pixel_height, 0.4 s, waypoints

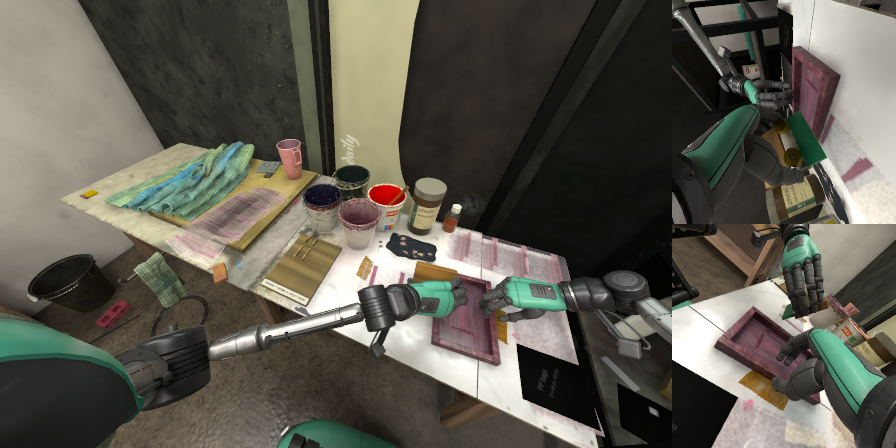R 367 559 254, -25 97 9, -91 -26 32, 26, tips 15 27 125, 24 67 126, 6 67 125, -10 40 66, -22 39 60. L 209 500 294, 31 54 78, -93 -1 38, 83, tips 16 0 124, 21 -98 125, 4 -98 125, -13 -97 122, -28 -93 108. Base. Camera 595, -3 69 72, 100 4 0

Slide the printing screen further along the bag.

R491317018500499500501t500499500i500500500m500500500r500500499l500500499 L430287095500500500485t502453493i499535499m500509500r500507501l500500500 B500501500
